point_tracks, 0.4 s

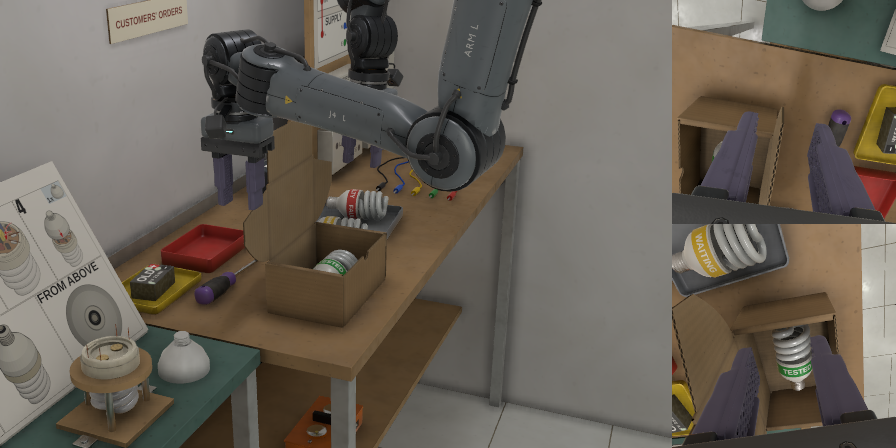R 45 -116 1513, -7 94 32, 92 19 -35, 40. L -141 -39 1285, 0 93 37, -92 -14 36, 39. Base. Camera 661, 0 -93 -37
0: (366.6, 87.8, 1.474)
1: (345.2, 153.6, 1.523)
2: (377.3, 159.1, 1.502)
10: (235.7, 117.5, 1.240)
11: (221.8, 194.0, 1.295)
12: (257.3, 199.2, 1.274)
base: (0.000, 0.000, 0.000)

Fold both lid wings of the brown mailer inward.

0: (338.0, 73.4, 1.527)
1: (322.4, 137.7, 1.580)
2: (353.2, 141.3, 1.559)
10: (235.4, 117.5, 1.240)
11: (221.5, 194.0, 1.295)
12: (257.0, 199.2, 1.274)
